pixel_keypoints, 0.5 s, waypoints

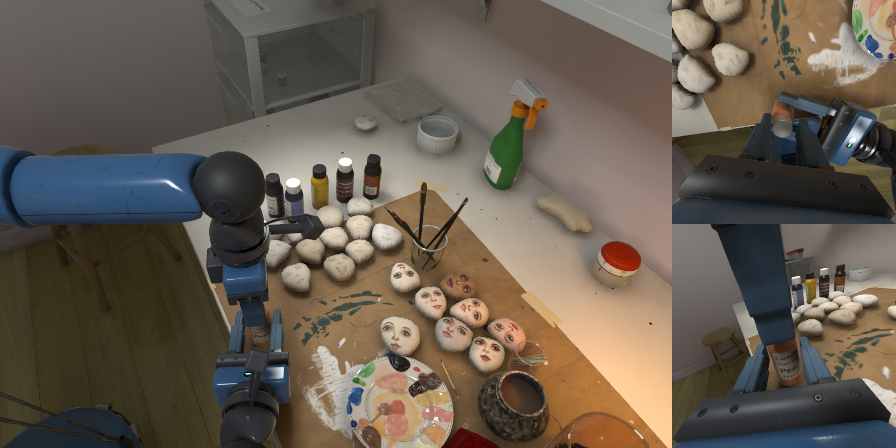R -115 147 687, -6 -60 80, 100 -3 5, 44. L -114 114 648, -1 68 73, 15 72 -68, 36. Camera 1397, 1 -68 -73

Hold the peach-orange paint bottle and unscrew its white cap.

R416752499406645500439643498 L407537500419628519418610482
